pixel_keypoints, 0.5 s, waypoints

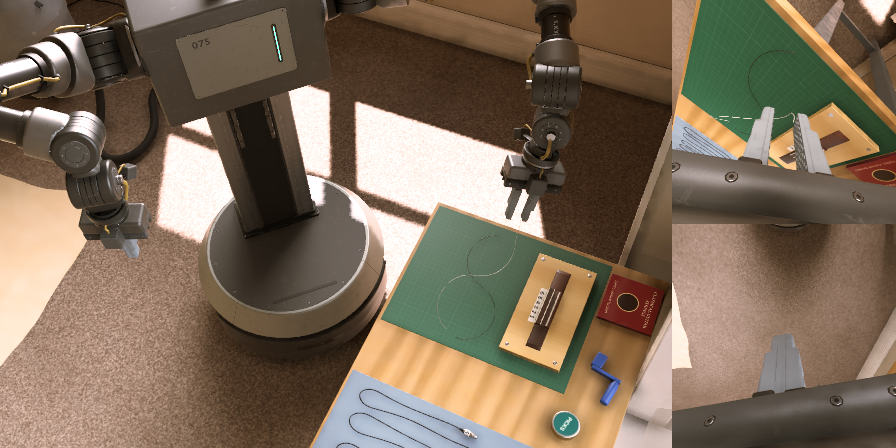R -373 48 1544, 10 54 84, 99 -2 -10, 0. L 359 -21 1671, -18 77 62, 98 13 12, 22. Camera 2315, -10 -54 -84

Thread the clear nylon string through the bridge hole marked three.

R276485500289539500303537500 L682408438687466454665463461
